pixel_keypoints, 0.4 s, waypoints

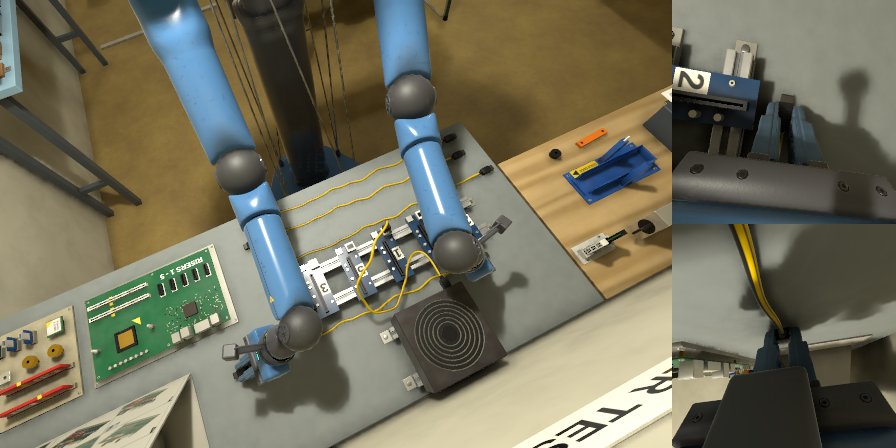R -191 307 709, -58 57 58, 42 82 -39, 15. L 327 78 774, 53 13 84, 42 82 -39, 15. Base. Camera 777, -7 -40 -91

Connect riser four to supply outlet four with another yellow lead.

R430671419402700427404715431 L630530416644548429639534422 B500500500
